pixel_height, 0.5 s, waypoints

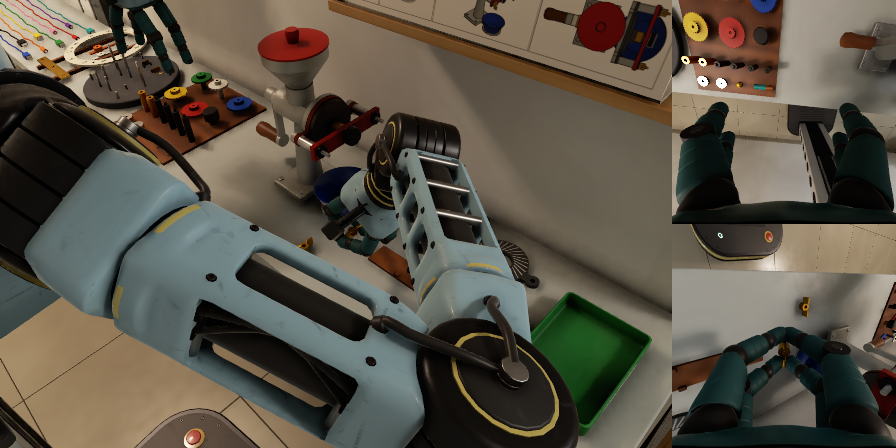R -20 516 526, -35 86 37, -59 -51 62, 0, tips 19 -3 129, 19 6 130, -19 7 130, -19 -8 131. L -334 373 831, 0 100 0, 76 0 -65, 112, tips 19 66 131, 19 -66 131, -19 -66 131, -19 66 131. Base. Camera 595, -6 69 72, 100 8 0

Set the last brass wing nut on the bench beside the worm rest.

R354258048466500467500t499509496i500485492m500484492r500517492 L152050223500500500500 B500501499
